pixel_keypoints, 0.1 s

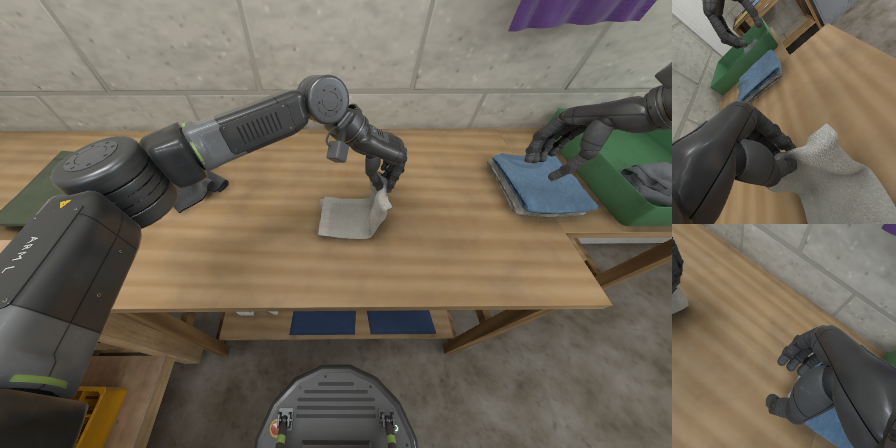R 386 -110 457, -23 68 70, -20 -74 65, 40, tips 15 19 124, 21 74 125, 4 75 125, -13 75 122, -28 77 109. L 106 -84 533, 13 58 81, -99 10 8, 1, tips 14 -36 125, 22 -53 126, 2 -50 126, -13 -47 122, -28 -49 109. Base. Head 0 46. Camera 1269, 0 -59 -81

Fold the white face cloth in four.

R771310501720427496694396504t500500500i500500500m500500500r500500500l500501500 L531372506535442502542440501t504468485i497521491m503510495r500500500l500500500 B500500500 E499500
